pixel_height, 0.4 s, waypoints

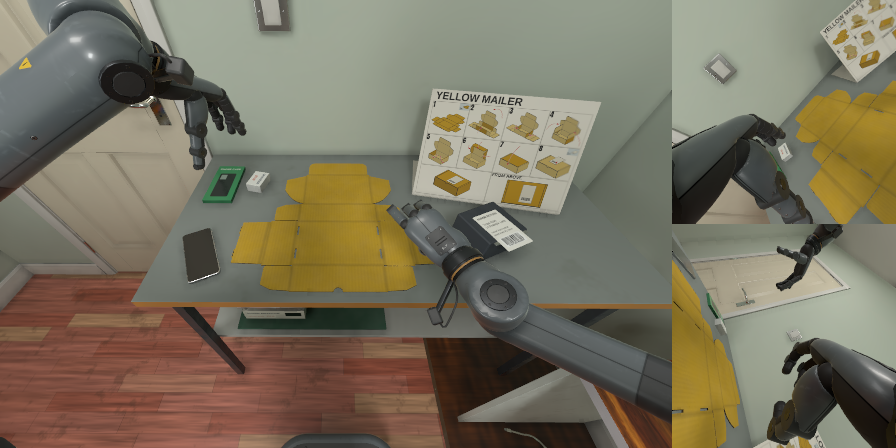R 152 403 383, -1 52 85, -65 -65 39, 24, tips 17 18 107, 26 74 109, 6 44 75, -13 40 67. L -208 250 428, 0 100 0, -26 0 -97, 96, tips 17 13 122, 29 -106 123, 6 -107 125, -18 -107 121. Base. Head 0 47. Camera 555, 0 73 68, 100 0 0

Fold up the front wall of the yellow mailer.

R379227139472509566500t500499500i500501500m500500500r500500500 L217142305 B500500501
